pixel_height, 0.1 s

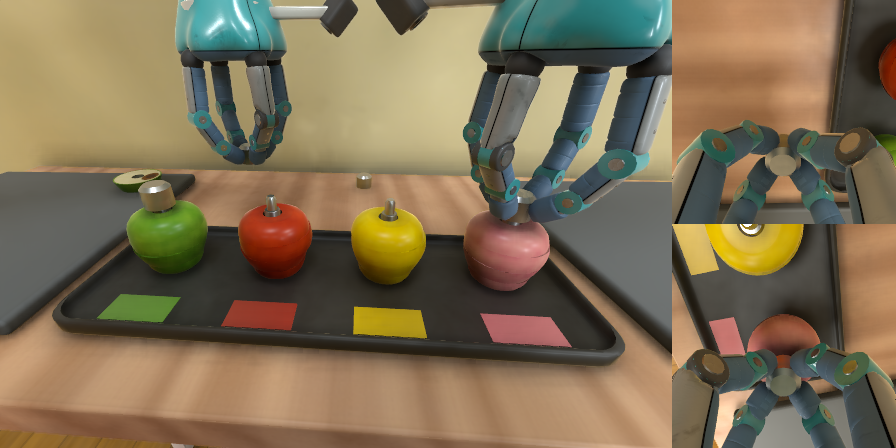R 121 79 174, 1 100 -1, 87 0 50, 15, tips 0 -15 123, 14 0 123, 0 14 123, -14 0 123. L -83 79 281, 1 100 0, 66 0 -75, 12, tips 0 12 123, 13 0 123, 0 -13 123, -13 0 122. Base. Head -2 30. Camera 154, 0 50 86, 100 0 0

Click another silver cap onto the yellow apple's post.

R517201070500500500485t500523485i470500477m500469476r531500477 L249148076500500500488t500477485i469500477m500532477r529500479 E501500
